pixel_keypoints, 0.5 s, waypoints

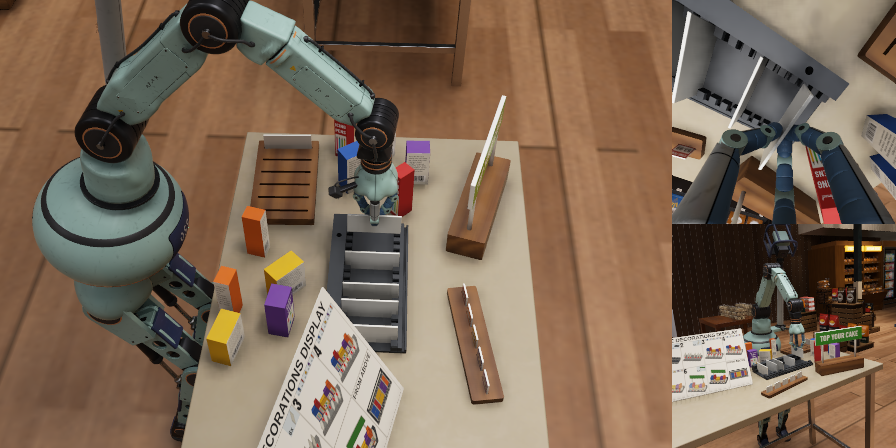R 80 -16 1719, 2 66 75, 6 -75 66, 1, tips 0 -10 146, 5 5 146, -7 5 145. Base. Camera 1389, -2 -66 -75

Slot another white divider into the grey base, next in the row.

R539428505537494504538486502t500511494i489491492m510493494 B500500500
